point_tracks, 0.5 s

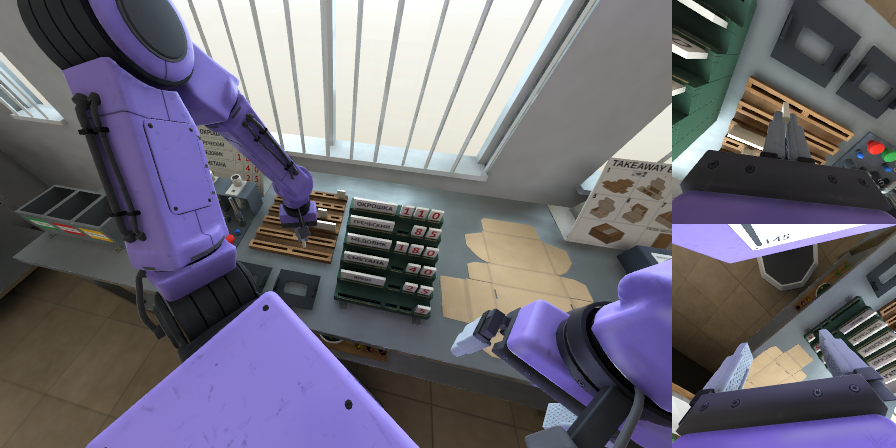R 197 178 259, 0 63 78, -73 -53 43, 94. L -100 36 678, 0 62 78, -99 9 -7, 7. Base. Head 43 51. Camera 695, 0 -63 -78
0: (601.0, 361.5, 0.166)
1: (562.6, 422.0, 0.235)
2: (457.7, 339.7, 0.284)
10: (296.8, 208.1, 0.584)
11: (297.5, 235.3, 0.677)
12: (306.4, 234.5, 0.679)
base: (0.000, 0.000, 0.000)
head: (0.753, 0.892)

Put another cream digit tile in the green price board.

0: (601.5, 361.8, 0.166)
1: (562.7, 421.9, 0.235)
2: (457.8, 339.7, 0.284)
10: (344.7, 237.6, 0.504)
11: (340.6, 261.1, 0.602)
12: (346.0, 265.9, 0.593)
